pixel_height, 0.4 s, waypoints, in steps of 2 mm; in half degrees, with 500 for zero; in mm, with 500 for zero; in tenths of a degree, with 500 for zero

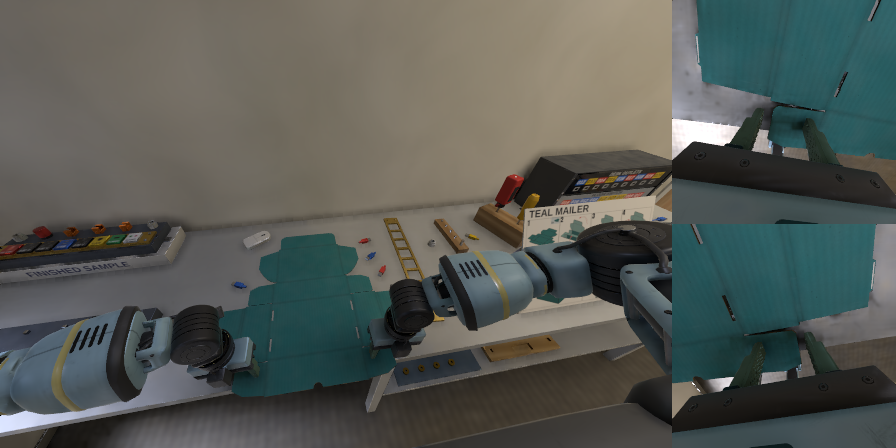R 122 593 228, -9 100 -1, 99 9 15, 56. L -218 593 179, 9 100 1, 99 -9 15, 56. Base. Camera 1388, 0 64 77, 100 0 0

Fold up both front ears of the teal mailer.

R380350398500500500501 L246372398500500499501 B500500500
